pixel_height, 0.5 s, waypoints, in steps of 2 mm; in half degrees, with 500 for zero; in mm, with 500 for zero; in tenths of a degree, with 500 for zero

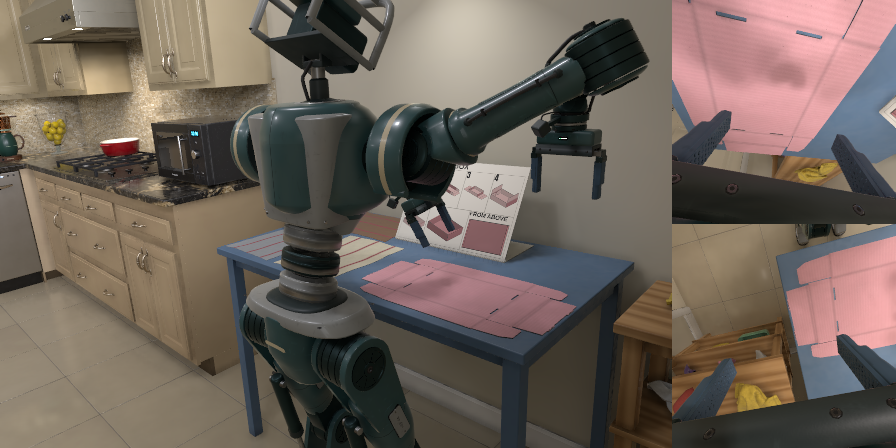R 451 254 1034, 0 100 0, -69 0 72, 110. L 250 436 1353, 39 88 -27, 71 -11 70, 110. Base. Camera 1374, -2 28 96, 100 7 0

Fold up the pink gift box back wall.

R564189560 L430237466494502513500 B499500500
